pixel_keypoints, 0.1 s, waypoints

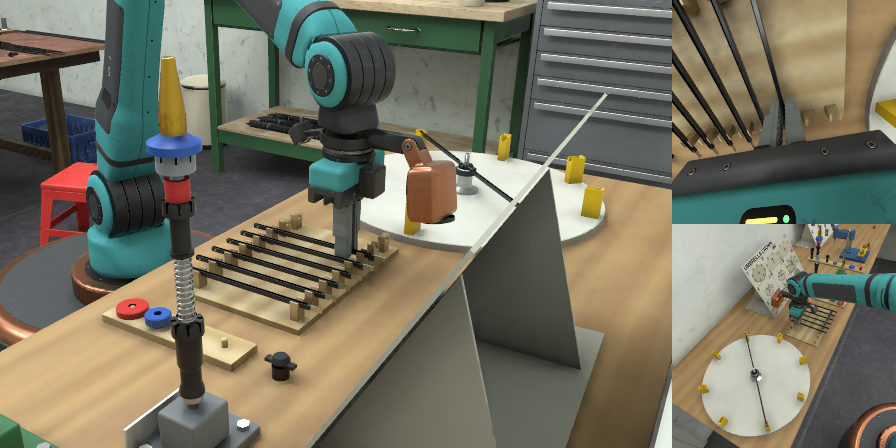R 13 28 900, -2 92 39, 51 -33 79, 6. Camera 403, 2 -92 -39

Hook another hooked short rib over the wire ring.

R511396500504534502513525498
